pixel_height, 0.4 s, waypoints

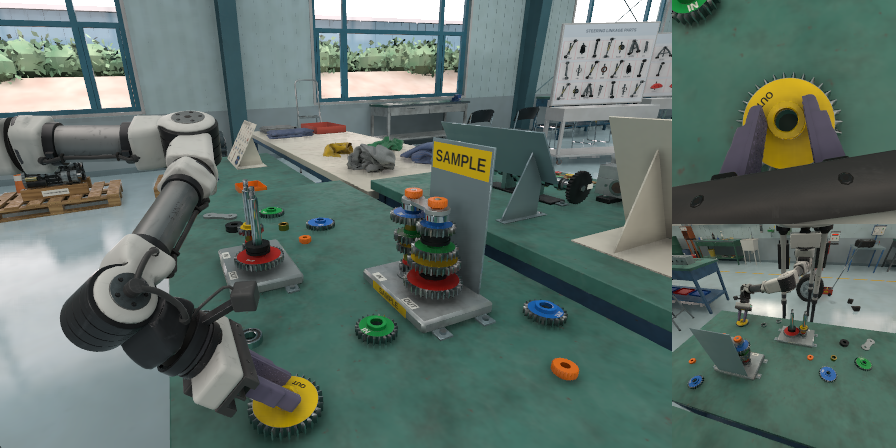R -76 351 366, 64 72 27, 39 0 -92, 33. Base. Camera 389, -1 35 94, 100 3 0

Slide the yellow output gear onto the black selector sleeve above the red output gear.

R276316108500500499490 B500499500
